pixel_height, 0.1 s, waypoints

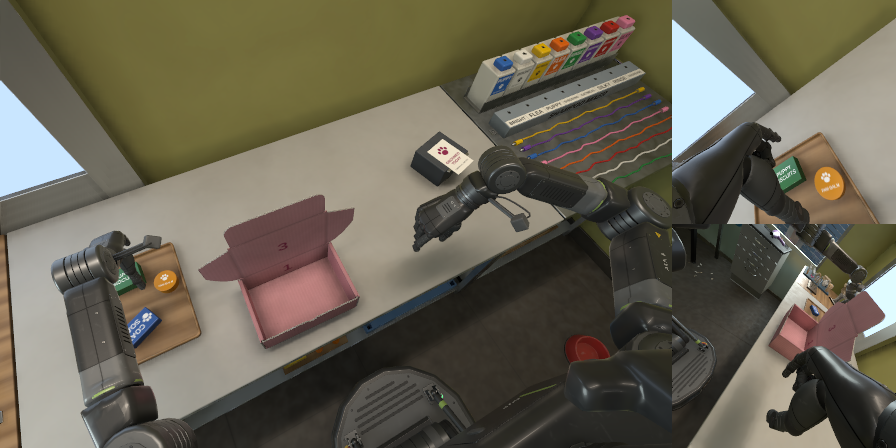R 242 703 356, 1 100 0, -92 1 -40, 34, tips 15 13 125, 15 81 125, 6 44 74, -10 40 66, -21 39 60. L -422 738 310, 0 100 1, 52 1 -86, 72, tips 15 12 123, 15 -106 124, 6 -43 74, -10 -40 66, -21 -39 59. Base. Camera 859, 3 87 49, 100 -4 0

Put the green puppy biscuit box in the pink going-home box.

R429241156500500500499t500499500i500500500m500500500r500500500l500500500 L133262121500501500501t500500500i503500500m499495519r500500500l500500498 B500500500
